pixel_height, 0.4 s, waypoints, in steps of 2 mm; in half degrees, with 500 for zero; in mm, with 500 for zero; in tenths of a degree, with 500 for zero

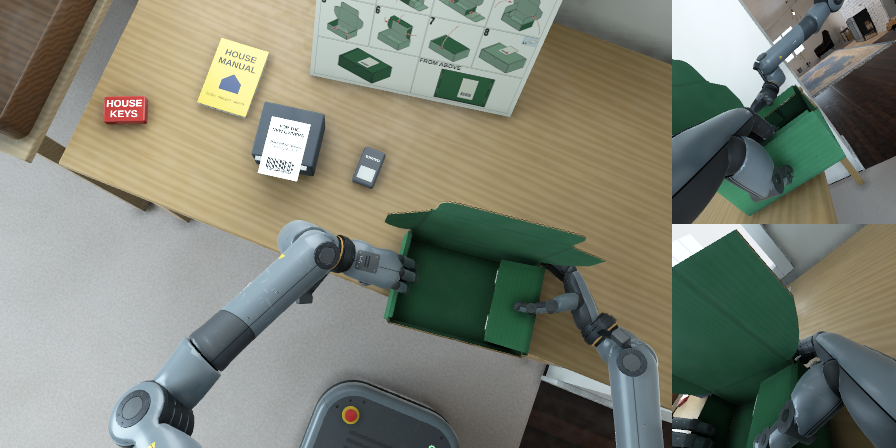R 349 1060 69, -95 23 22, 28 27 92, 96, tips 18 -9 122, 29 106 123, 6 107 124, -18 107 121. L 107 1086 65, 38 92 -10, -90 39 20, 3, tips 16 -41 120, 25 -60 124, 6 -62 124, -14 -64 121. Base. Camera 1888, 0 99 16, 100 0 0

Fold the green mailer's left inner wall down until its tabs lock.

R525278413500500500500t498501500i500501501m500499501r500500500 L394282397505500524497t505475488i498522490m500512494r500506498 B500500500
